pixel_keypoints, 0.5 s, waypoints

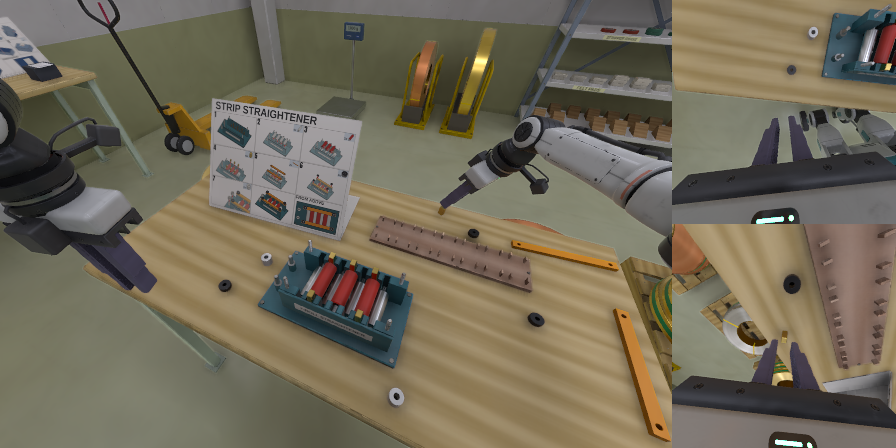R 312 -64 705, -23 38 89, -83 40 -39, 24. L -302 86 391, 0 70 72, 99 11 -12, 18. Base. Camera 518, 0 -70 -72

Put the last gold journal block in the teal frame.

R641431511615460510605468512 L246502500 B500500500
